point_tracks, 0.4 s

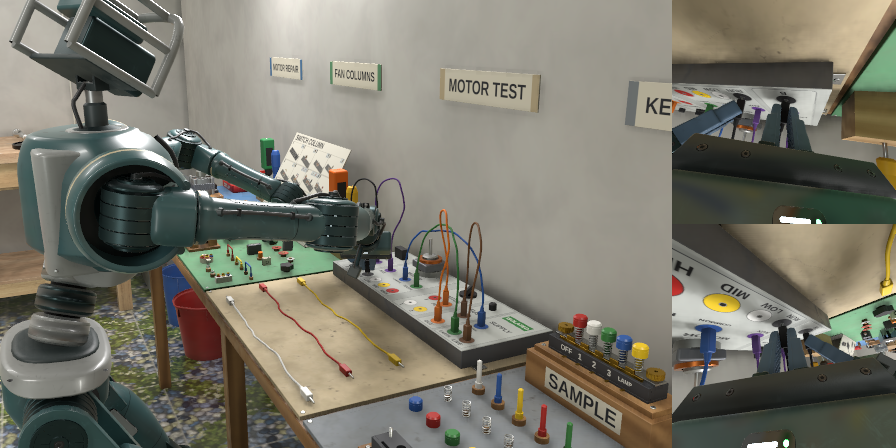R 73 94 1589, 8 49 87, -100 -1 10, 11. L 36 76 1659, 72 65 23, -6 -27 96, 11. Base. Camera 572, -1 -96 -26
0: (364.2, 239.0, 1.485)
1: (373.2, 263.5, 1.588)
2: (359.9, 263.4, 1.591)
10: (313.6, 221.8, 1.632)
11: (349.3, 252.3, 1.674)
12: (350.3, 256.4, 1.644)
base: (0.000, 0.000, 0.000)

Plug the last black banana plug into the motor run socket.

0: (364.4, 249.0, 1.493)
1: (370.9, 273.0, 1.595)
2: (362.3, 272.9, 1.597)
10: (314.2, 230.6, 1.637)
11: (349.6, 261.9, 1.673)
12: (350.3, 264.6, 1.654)
